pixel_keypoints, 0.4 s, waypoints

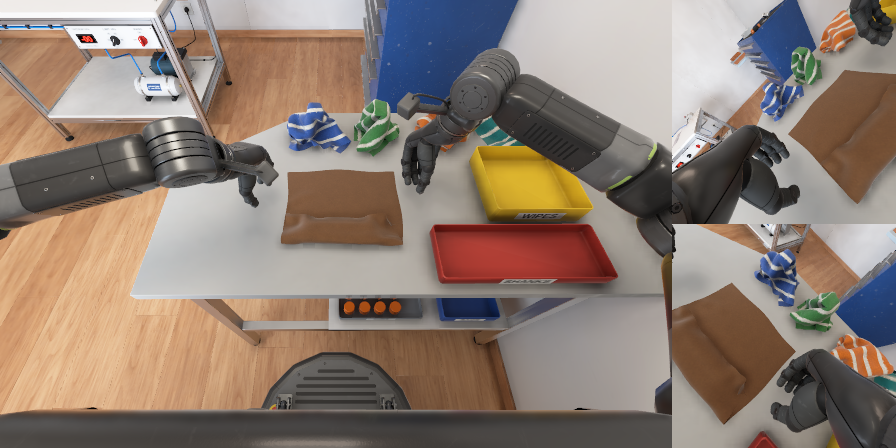R 160 -83 594, 0 83 56, -26 -54 80, 22, tips 15 28 125, 21 66 125, 4 65 125, -12 66 121, -28 67 109. L -150 -66 583, 0 53 85, -26 82 -51, 40, tips 15 -19 124, 21 -74 125, 4 -74 125, -13 -75 122, -28 -76 109. Base. Head 0 55. Camera 553, 0 -53 -85

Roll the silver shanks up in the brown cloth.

R564355568557436613550407607t500491500i500509500m500509500r500509500l501510500 L446361648451439627457408621t500500500i500500500m500500500l500500500 B500500500 E500500
